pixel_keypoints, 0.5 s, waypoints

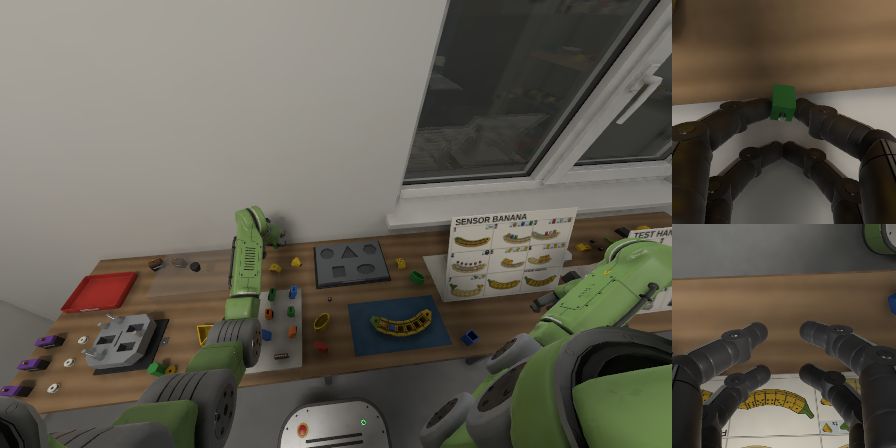R 571 243 597, 0 69 73, -100 7 -7, 22, tips 18 -19 147, 18 19 147, -18 19 147, -18 -19 147. L -238 63 879, 2 28 96, -100 -3 3, 12, tips 18 12 146, 18 -15 146, -18 -6 146, -18 5 146. Base. Camera 748, 0 -69 -73

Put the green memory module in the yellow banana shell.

R747603500718633499705635500t500500500i500500500m500500500r500500500 L418516400422530407427528414t500490496i500515494m500512493r500487494 B500500500
